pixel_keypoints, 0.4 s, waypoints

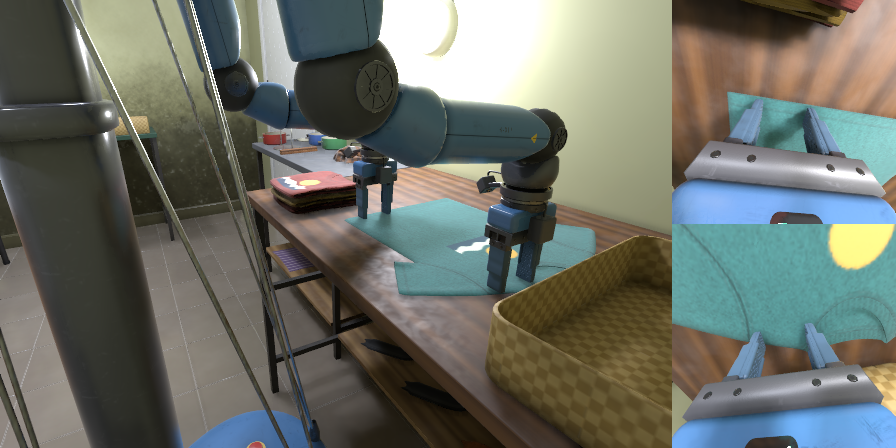R 281 85 620, 2 93 36, 88 -19 43, 57. L 94 -33 944, 2 93 36, 88 -19 43, 57. Base. Camera 324, -2 -93 -35

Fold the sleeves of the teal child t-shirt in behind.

R684472501656587499689569500 L538406500549475499525483501 B500500500
